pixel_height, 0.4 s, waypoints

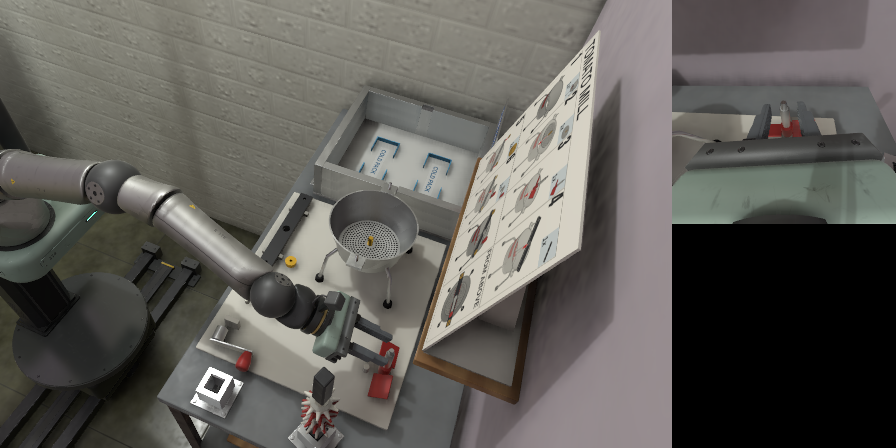R 142 815 376, 89 41 -22, -24 0 -97, 36. Base. Camera 918, 6 78 63, 100 -7 0

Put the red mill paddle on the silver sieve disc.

R387351095500501500500
